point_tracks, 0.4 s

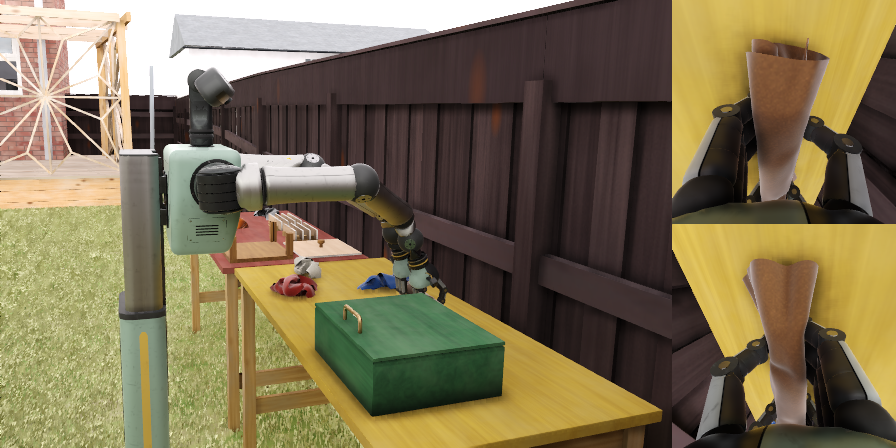R 302 255 1925, 35 89 28, -88 42 -22, 5, tips 0 -18 145, 23 4 146, 0 5 146, -23 4 147. L 263 235 2053, 34 90 29, 89 -40 22, 15, tips 0 20 144, 23 -11 146, 0 -13 147, -23 -12 147. Base. Camera 634, 1 -98 -18
0: (421.5, 272.2, 1.891)
1: (437.2, 304.6, 1.928)
2: (430.3, 308.2, 1.922)
3: (0.000, -0.018, 0.145)
4: (0.023, 0.004, 0.146)
5: (0.000, 0.005, 0.146)
6: (-0.023, 0.004, 0.147)
10: (404.3, 262.7, 2.019)
11: (420.1, 292.7, 2.057)
12: (410.9, 297.4, 2.049)
13: (0.000, 0.020, 0.144)
14: (0.023, -0.011, 0.146)
15: (0.000, -0.013, 0.147)
16: (-0.023, -0.012, 0.147)
base: (0.000, 0.000, 0.000)

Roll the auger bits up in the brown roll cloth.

0: (418.2, 273.9, 1.888)
1: (433.7, 306.4, 1.925)
2: (427.2, 309.8, 1.919)
3: (0.000, -0.017, 0.144)
4: (0.023, 0.003, 0.146)
5: (0.000, 0.003, 0.145)
6: (-0.023, 0.003, 0.147)
10: (401.7, 263.8, 2.016)
11: (415.3, 295.0, 2.052)
12: (409.9, 297.6, 2.048)
13: (0.000, 0.008, 0.140)
14: (0.023, -0.003, 0.143)
15: (0.000, -0.004, 0.143)
16: (-0.023, -0.005, 0.143)
